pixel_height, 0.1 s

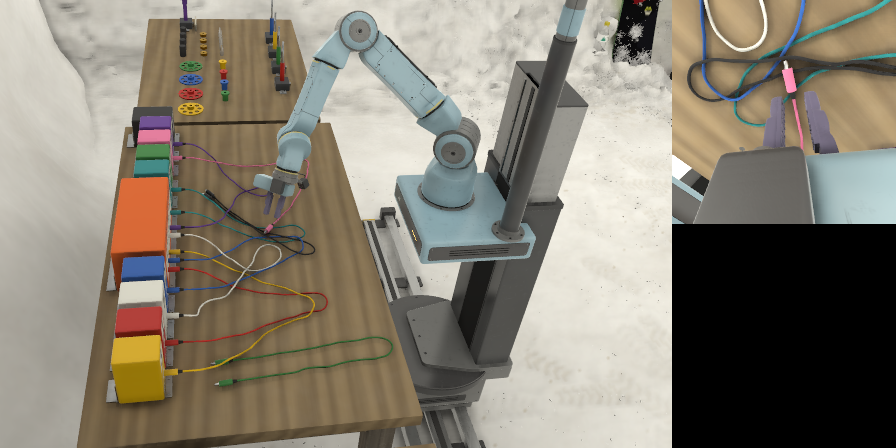R -83 1087 1416, -20 88 -43, -90 0 43, 21. Base. Camera 1138, 4 62 79, 100 -7 0

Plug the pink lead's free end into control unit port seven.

R273222026497500502500 B500500500
